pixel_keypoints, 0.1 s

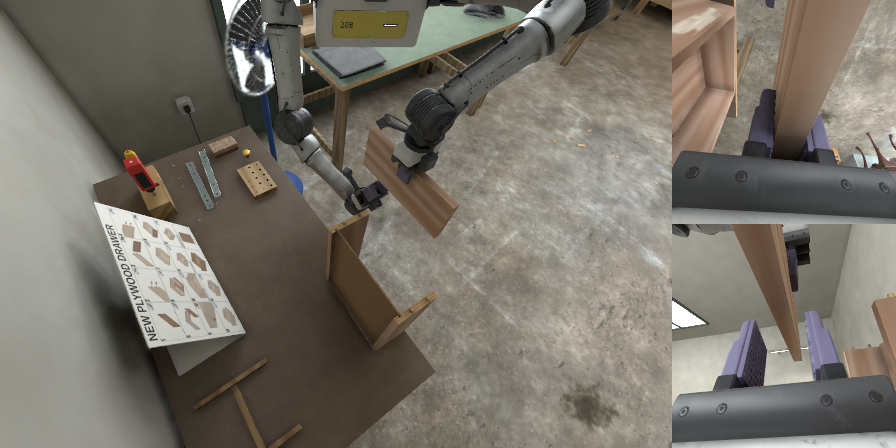R 125 -103 888, 28 -18 -94, -82 46 -33, 38. L 174 -122 746, -5 52 85, 82 -46 33, 18. Base. Camera 1700, 5 -53 -85

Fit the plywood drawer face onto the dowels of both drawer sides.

R526461497549440496533452496 L587364492574420488568425495 B500500500
